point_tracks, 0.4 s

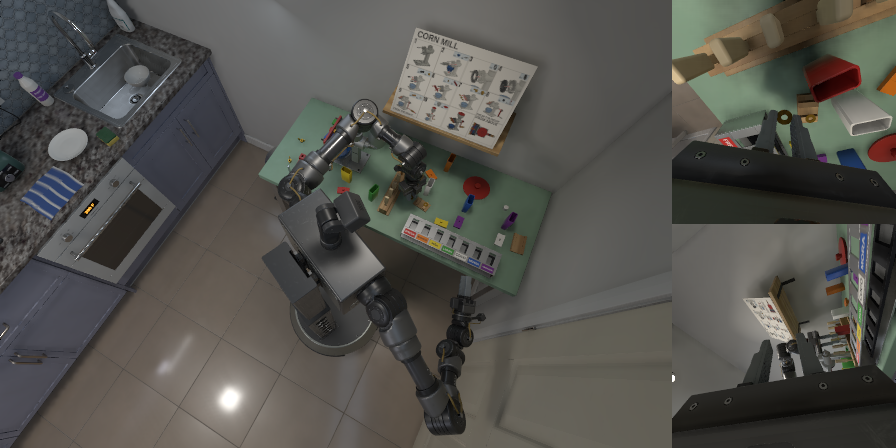R 491 209 1312, 16 -98 13, -3 12 99, 34. L 334 -122 1540, 14 49 86, 86 -49 14, 20. Base. Camera 1489, -5 -38 -92
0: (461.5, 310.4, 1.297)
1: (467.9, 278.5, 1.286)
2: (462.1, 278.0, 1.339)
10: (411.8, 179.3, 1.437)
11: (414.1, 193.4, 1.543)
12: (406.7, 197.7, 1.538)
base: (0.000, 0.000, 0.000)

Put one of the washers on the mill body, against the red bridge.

0: (461.6, 310.4, 1.297)
1: (468.1, 278.6, 1.286)
2: (462.3, 278.1, 1.339)
10: (391.9, 164.4, 1.397)
11: (398.1, 184.9, 1.483)
12: (393.7, 186.6, 1.484)
